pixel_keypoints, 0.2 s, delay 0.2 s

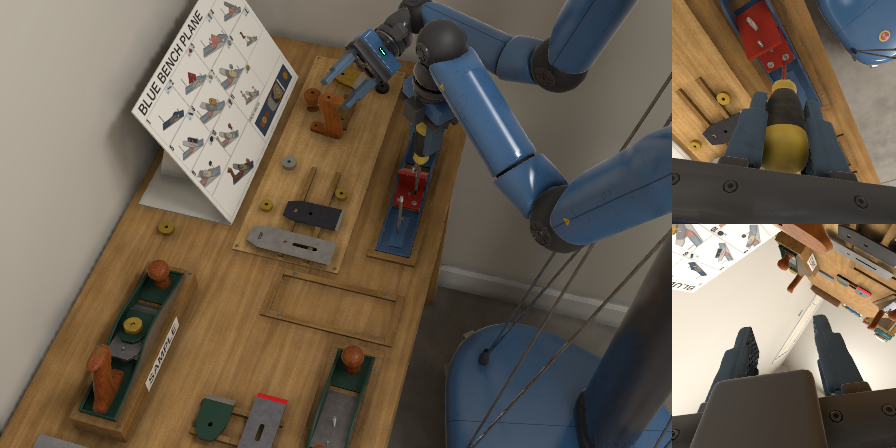R 5 -249 1567, -68 70 -22, 64 71 29, 50. L 152 -145 1446, -3 57 82, 57 68 -45, 30. Base. Camera 1269, 0 -60 -80

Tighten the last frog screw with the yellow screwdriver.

R544238500 L597302497593373505582372490 B500500500
